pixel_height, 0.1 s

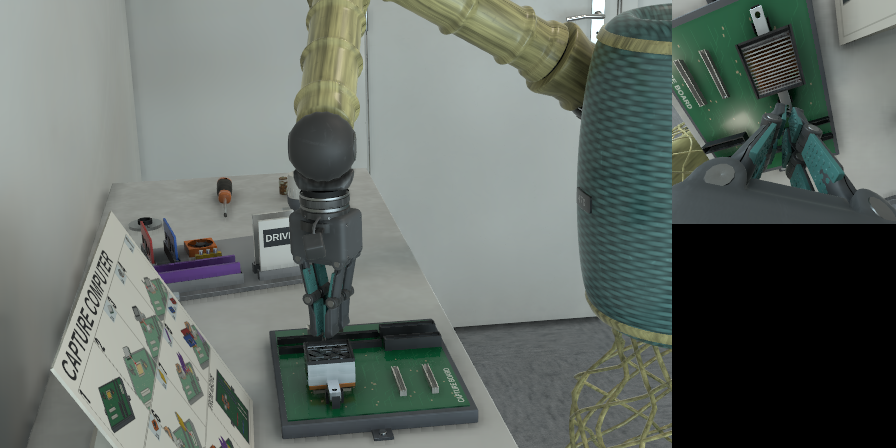R -26 546 1270, 0 100 0, -88 0 47, 7. Camera 626, -1 31 95, 100 3 0

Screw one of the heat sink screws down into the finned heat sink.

R329320077500500500493
